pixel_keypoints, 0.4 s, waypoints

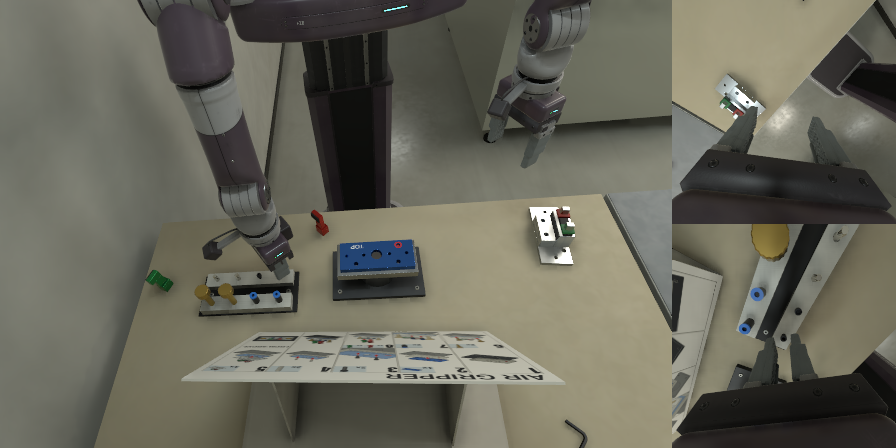R -113 84 772, 10 58 81, -60 -62 51, 21. L 318 -140 712, 10 58 81, -49 -67 55, 72. Base. Camera 719, -10 -58 -81

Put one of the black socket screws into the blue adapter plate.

R428523526448581525439563521 L694297500655361502694406498 B500500500
